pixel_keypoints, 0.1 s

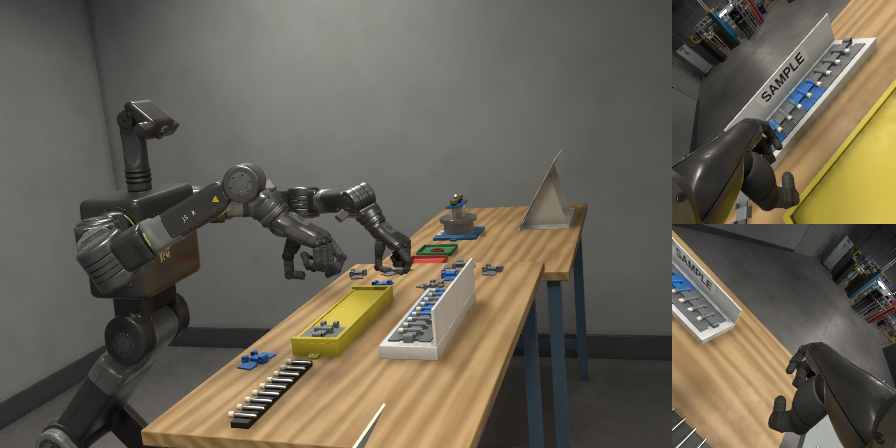R -38 105 1396, 11 98 18, 99 -8 -15, 21, tips 17 22 106, 17 73 107, 6 44 74, -10 40 66, -22 39 60. L 148 132 1944, 9 98 18, -78 -4 63, 22, tips 17 -21 106, 17 -72 108, 6 -44 74, -10 -40 66, -21 -39 60. Base. Camera 580, -11 -98 -18

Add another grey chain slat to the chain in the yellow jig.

R471488500467585500491582500t500500500i500500500m500501500r500500501l500500500 L568498530564563531579565527t500500500i500500500m500500500r500500500l500500500 B500500500
